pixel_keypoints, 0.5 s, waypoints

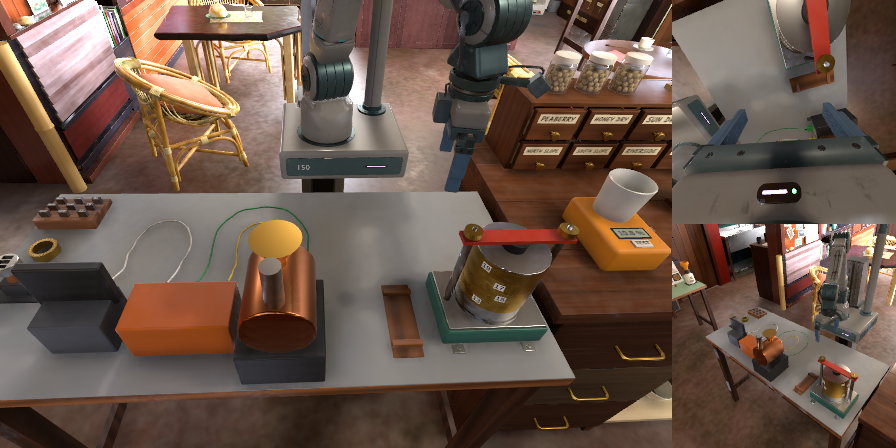R 191 -102 615, -3 73 69, -14 68 -72, 110. Base. Camera 659, 3 -72 -69

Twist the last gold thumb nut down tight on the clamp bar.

R626294512604367513609433510
